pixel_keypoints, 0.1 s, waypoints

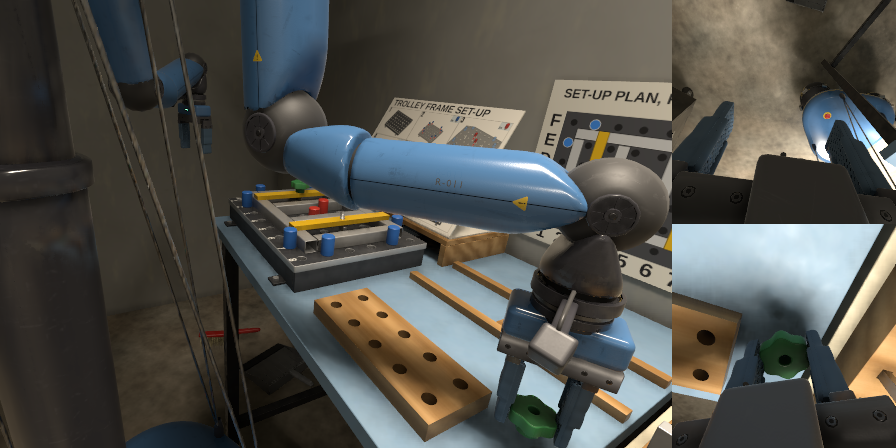R 198 194 370, -9 94 34, 87 24 -43, 43. L -425 -234 1108, -9 94 34, 81 27 -52, 94. Base. Camera 331, 9 -94 -34

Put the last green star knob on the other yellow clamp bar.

R731558521668701507724727534 L358322500 B500500500
